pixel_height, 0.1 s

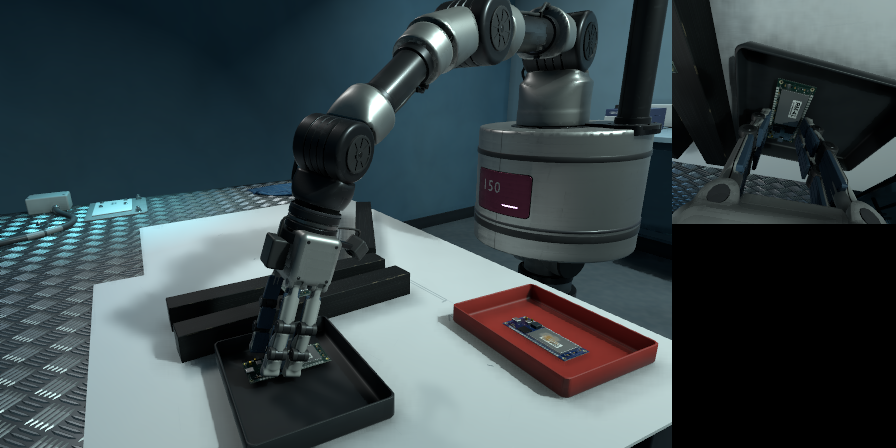R -86 302 474, -31 94 -14, 41 0 -91, 44. Camera 340, -1 29 96, 100 4 0

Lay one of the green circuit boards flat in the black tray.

R277348037500500500510
